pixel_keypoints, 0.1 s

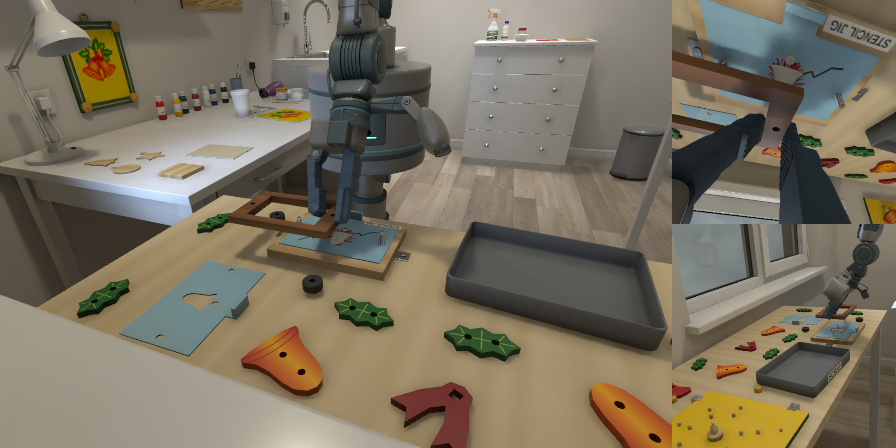R 4 -14 590, -13 99 -6, 91 10 -39, 25. Base. Camera 340, -3 -88 -47

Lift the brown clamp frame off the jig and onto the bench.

R476374502458484495470487511 B500500500
